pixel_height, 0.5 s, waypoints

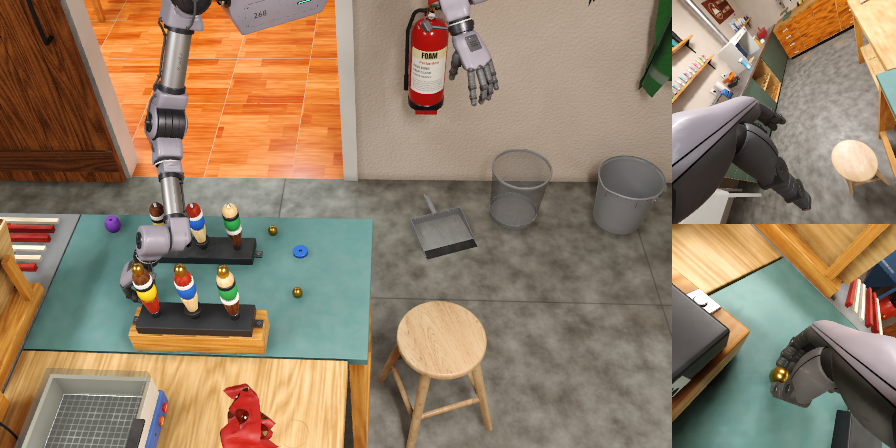R -580 1462 1104, 20 98 1, -98 20 -2, 22, tips 15 29 124, 22 66 125, 5 65 125, -11 40 65, -27 37 59. L 280 1048 1426, 0 100 0, -44 0 90, 96, tips 15 12 123, 26 -105 124, 5 -106 125, -16 -106 122, -40 -102 103. Base. Camera 1482, -3 73 68, 100 5 0

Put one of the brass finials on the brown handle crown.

R138285081500471500484t501515496i500494498m500494498r500500494l500500496 L464087433 B500500500
